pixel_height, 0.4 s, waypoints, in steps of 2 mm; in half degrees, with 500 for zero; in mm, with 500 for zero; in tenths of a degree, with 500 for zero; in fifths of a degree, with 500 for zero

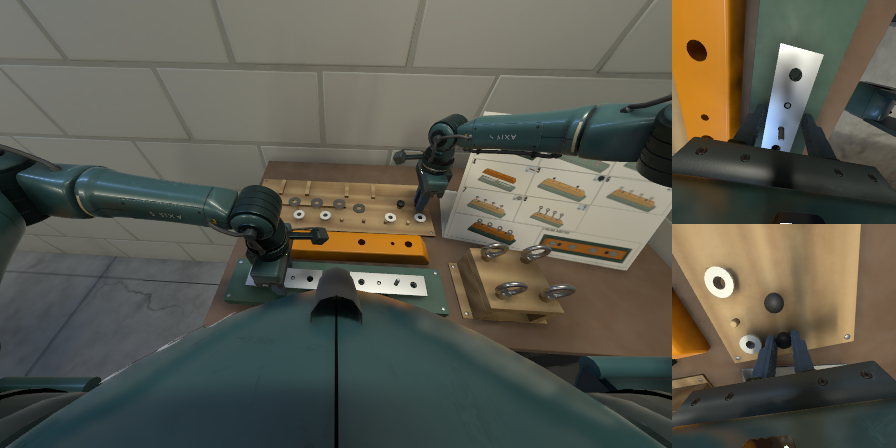R 234 459 435, 0 100 -1, 7 1 100, 21. L -111 448 207, 0 100 0, -6 0 -100, 52. Base. Head 0 52. Camera 1333, 0 79 62, 100 0 0

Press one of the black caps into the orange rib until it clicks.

R418202437500500500492 L282273449500500500499 B500500500 E501500
